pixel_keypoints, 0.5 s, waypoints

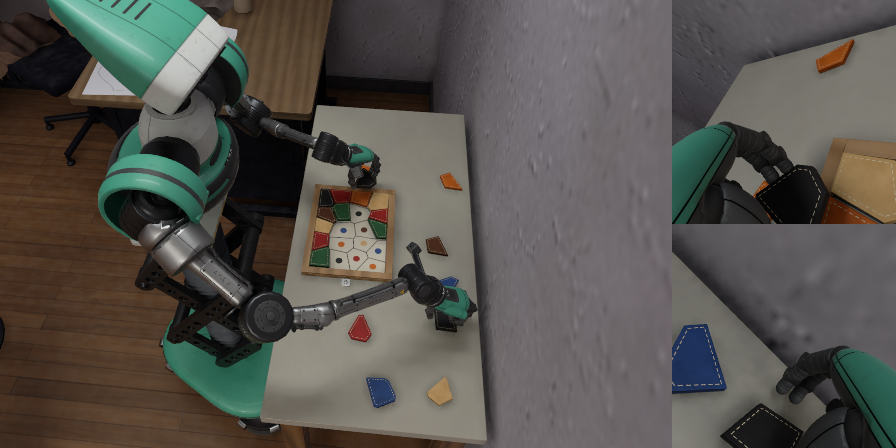R 270 220 1297, 0 61 80, 99 -8 7, 64, tips 16 8 124, 24 86 125, 7 86 125, -10 40 66, -21 39 60. L 79 -130 1511, 8 57 82, -77 56 -31, 58, tips 15 -9 125, 24 -82 126, 6 -82 125, -10 -41 58, -22 -41 52. Base. Camera 1196, 0 -61 -79

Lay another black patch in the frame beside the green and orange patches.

R618595501590634500626630501t500500500r500501499l500500500 L519431476516481479524455483t500493500i500503500m500503499r500499500l500500500 B500500500
